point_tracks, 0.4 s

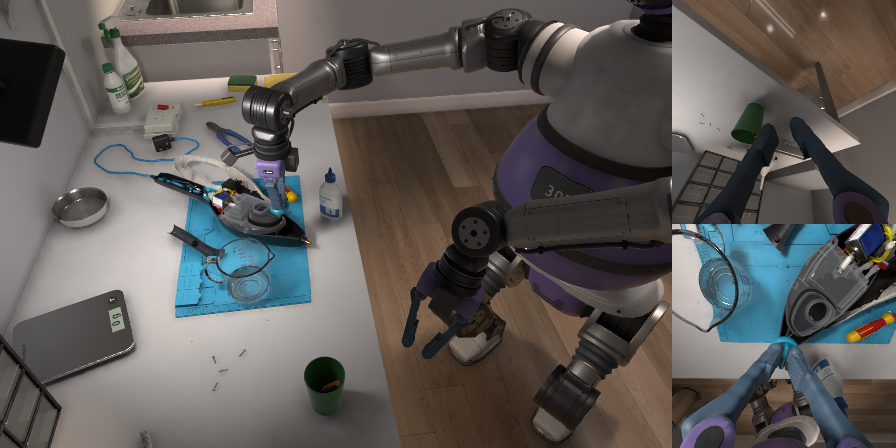R -115 -48 1002, 1 72 69, 13 -69 72, 5. L 128 179 754, -33 83 45, 85 47 -24, 17. Camera 800, -1 -72 -69
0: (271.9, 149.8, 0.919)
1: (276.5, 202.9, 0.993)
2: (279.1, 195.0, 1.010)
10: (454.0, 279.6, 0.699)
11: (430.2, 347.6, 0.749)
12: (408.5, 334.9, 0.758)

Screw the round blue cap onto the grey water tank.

0: (261.7, 135.8, 0.947)
1: (267.7, 187.9, 1.022)
2: (267.9, 181.8, 1.037)
10: (454.0, 279.6, 0.699)
11: (430.2, 347.6, 0.749)
12: (408.6, 334.9, 0.758)
